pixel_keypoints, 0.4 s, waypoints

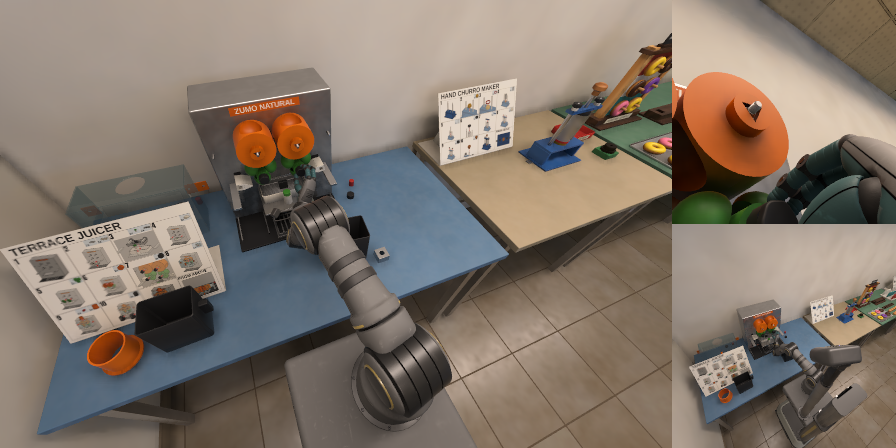R -114 -166 843, -36 -72 59, 66 -64 -38, 24, tips 13 20 104, 18 57 105, 3 57 105. Base. Camera 785, 0 -64 -77

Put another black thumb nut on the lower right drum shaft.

R475458500460425495467416507t499508499i500495499m500496499
